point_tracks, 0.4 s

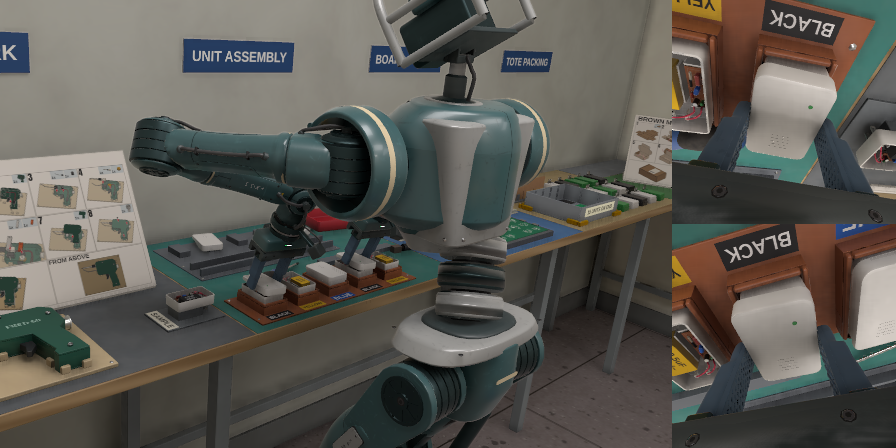R 47 76 1612, -38 80 46, -71 6 -70, 54. L -146 116 1434, -36 82 44, -71 6 -70, 54. Base. Camera 618, 9 -95 -30
0: (376.7, 214.0, 1.557)
1: (366.3, 254.3, 1.638)
2: (344.2, 257.4, 1.587)
10: (282.8, 231.8, 1.381)
11: (249.4, 281.7, 1.408)
12: (277.5, 277.5, 1.460)
base: (0.000, 0.000, 0.000)

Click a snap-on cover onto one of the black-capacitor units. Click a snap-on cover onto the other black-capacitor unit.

0: (373.8, 215.6, 1.556)
1: (362.5, 255.8, 1.635)
2: (343.0, 258.8, 1.590)
10: (280.0, 233.4, 1.381)
11: (248.7, 283.1, 1.412)
12: (273.8, 279.0, 1.458)
